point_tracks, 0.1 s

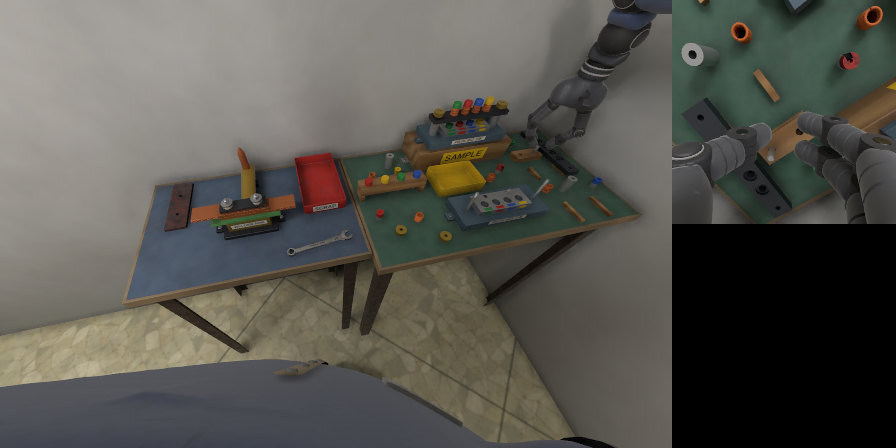R 617 -249 753, 1 60 80, -89 -35 28, 23, tips 0 -23 176, 15 22 178, -15 22 178. Base. Camera 555, -1 -60 -80
0: (572.5, 99.1, 0.658)
1: (550.7, 141.0, 0.747)
2: (534.7, 137.3, 0.759)
3: (0.000, -0.023, 0.176)
4: (0.015, 0.022, 0.178)
5: (-0.015, 0.022, 0.178)
base: (0.000, 0.000, 0.000)

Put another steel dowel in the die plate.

0: (574.2, 98.5, 0.683)
1: (553.3, 138.9, 0.773)
2: (537.5, 135.4, 0.785)
5: (-0.015, 0.021, 0.178)
